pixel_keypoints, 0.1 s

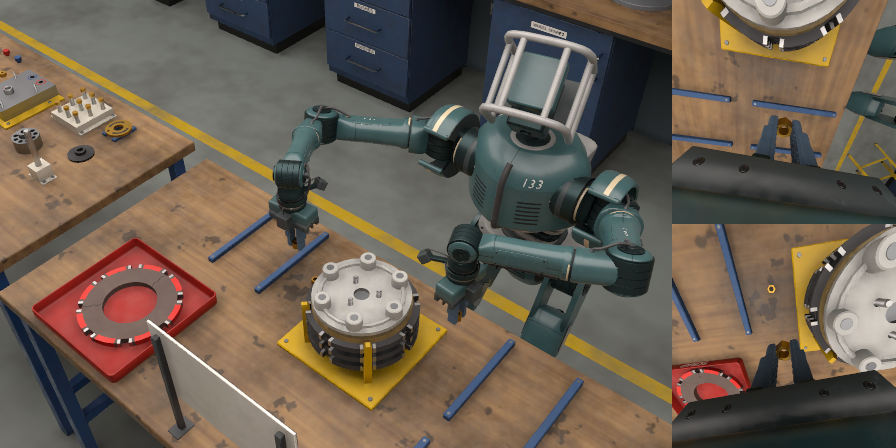R -94 43 1825, 4 73 68, 81 38 -45, 18. L 258 193 1638, 3 74 67, 71 -49 51, 18. Base. Camera 1490, -3 -74 -68

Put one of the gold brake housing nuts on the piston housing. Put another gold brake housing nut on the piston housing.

R463473496463529492471530500 L624574501624629498617636504 B500500500
